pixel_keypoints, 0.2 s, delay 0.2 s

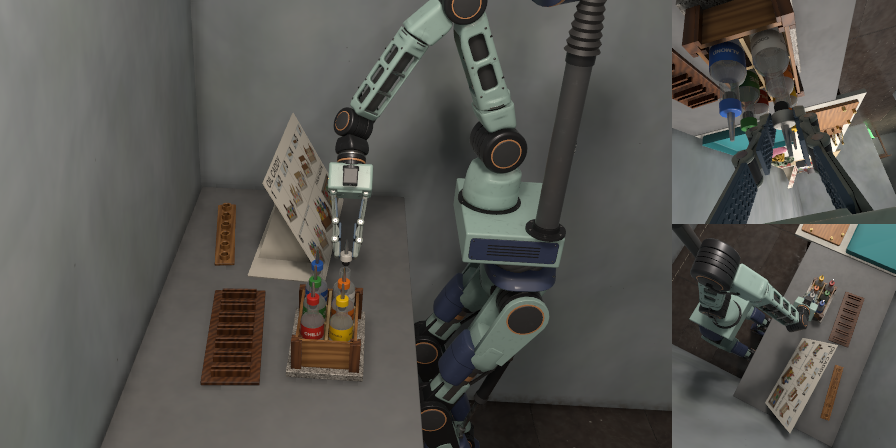R 22 52 1665, -6 97 -25, 100 5 -2, 24. Base. Camera 1110, 4 -86 -51

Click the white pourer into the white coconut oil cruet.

R512468508504548508514549508 B500500500
